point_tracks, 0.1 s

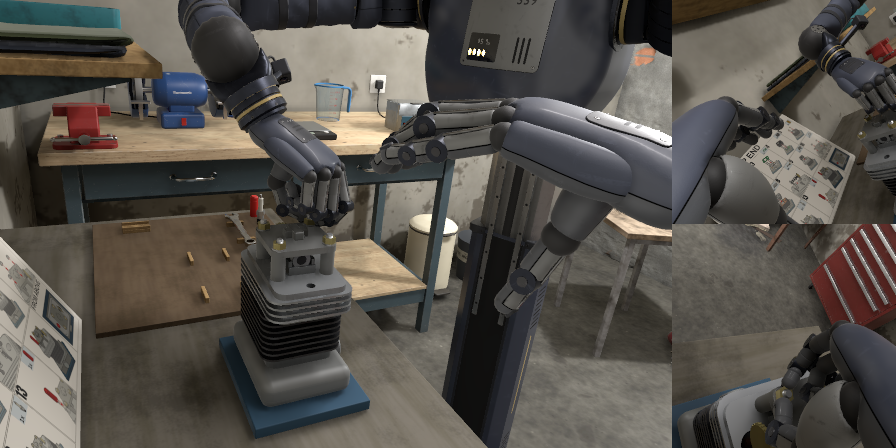R -34 4 620, -7 93 37, 93 19 -31, 1, tips 18 36 106, 18 60 108, 6 43 74, -10 40 66, -22 39 59. L 81 1 344, -57 53 63, 55 81 -18, 96, tips 15 12 123, 21 -106 124, 4 -107 125, -13 -107 121, -28 -103 103. Base. Camera 1286, 7 -93 -36
0: (312.5, 127.6, 0.576)
1: (299.5, 224.4, 0.624)
2: (315.2, 227.8, 0.617)
3: (0.018, 0.036, 0.106)
4: (0.018, 0.060, 0.108)
5: (0.006, 0.043, 0.074)
6: (-0.010, 0.040, 0.066)
7: (-0.022, 0.039, 0.059)
10: (619.7, 103.3, 0.268)
11: (509.0, 296.5, 0.333)
12: (405.9, 156.2, 0.355)
13: (0.015, 0.012, 0.123)
14: (0.021, -0.106, 0.124)
15: (0.004, -0.107, 0.125)
16: (-0.013, -0.107, 0.121)
17: (-0.028, -0.103, 0.103)
base: (0.000, 0.000, 0.000)

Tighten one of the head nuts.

0: (312.0, 128.0, 0.576)
1: (299.4, 224.8, 0.624)
2: (314.4, 228.1, 0.617)
3: (0.020, 0.053, 0.095)
4: (0.022, 0.040, 0.096)
5: (0.006, 0.043, 0.071)
6: (-0.010, 0.040, 0.063)
7: (-0.021, 0.039, 0.057)
10: (619.4, 103.5, 0.268)
11: (508.9, 296.6, 0.333)
12: (405.7, 156.3, 0.354)
13: (0.016, 0.012, 0.123)
15: (0.004, -0.106, 0.125)
17: (-0.028, -0.105, 0.103)
